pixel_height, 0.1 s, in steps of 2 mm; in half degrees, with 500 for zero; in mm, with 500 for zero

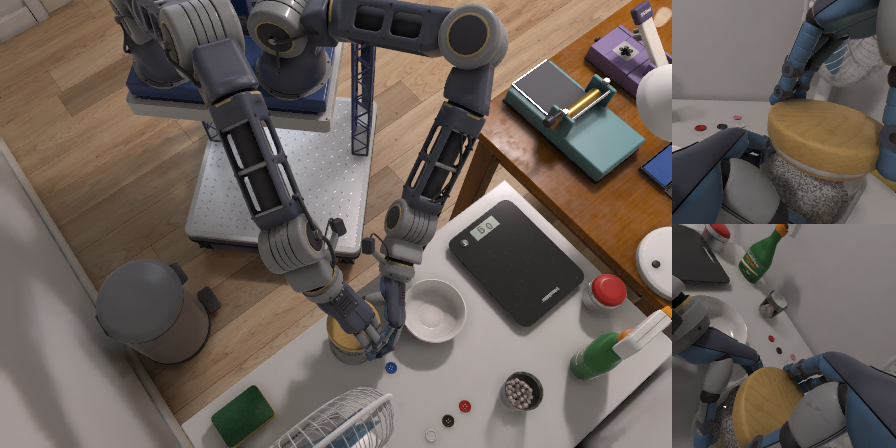R 7 919 239, 1 100 0, 75 -1 -66, 81, tips 13 -7 104, 18 89 104, 3 90 104, -11 86 103. L 15 992 233, -75 48 -45, -51 0 86, 81, tips 13 12 103, 17 -85 106, 4 -82 105, -10 -80 102. Camera 1900, -2 91 41, 100 3 0

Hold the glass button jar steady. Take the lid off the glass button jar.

R354319490500500500489t501531502i497482504m500494501r502495501 L359332454500500500487t499471503i500519503m500515499r500506501
